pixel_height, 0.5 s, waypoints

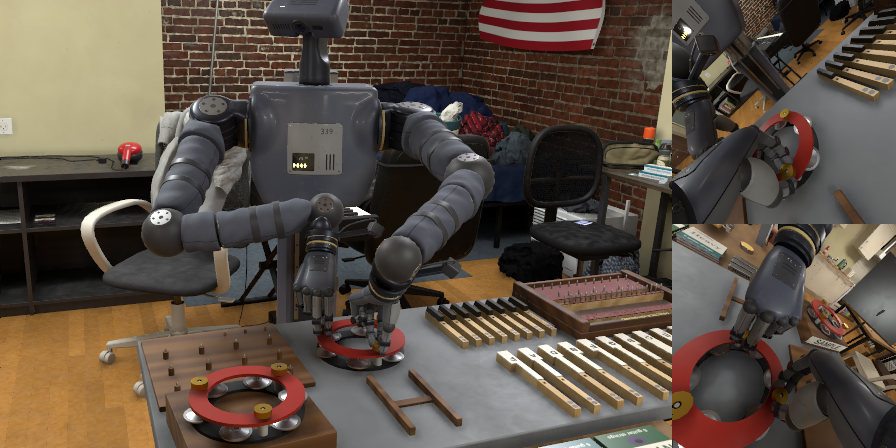R -7 537 1206, 1 100 0, -11 0 -99, 16, tips 15 30 124, 24 61 125, 6 62 125, -10 43 56, -22 42 51. L 94 537 1138, -1 100 0, 25 1 -97, 17, tips 15 -30 124, 24 -61 125, 6 -62 125, -10 -43 56, -22 -42 51. Base. Camera 584, 1 27 96, 100 -3 0

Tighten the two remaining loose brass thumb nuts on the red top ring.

R323325048500528501485t502512497i499494498m500496498r500500500l501500500 L378342047499528498485t500488497i499505499m500505498r499500500l501501501 B500500500
